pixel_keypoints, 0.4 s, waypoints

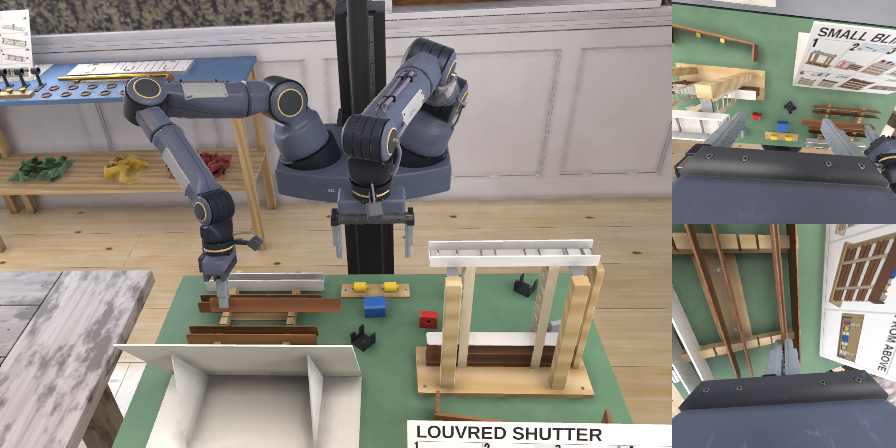R -254 176 1344, 4 95 31, -8 32 -95, 2. L 67 46 1051, 7 80 59, -100 2 10, 110. Base. Camera 1019, -7 -80 -59

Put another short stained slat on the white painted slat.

R414541503413623461412623465 L534453500500537500573536500 B500500500
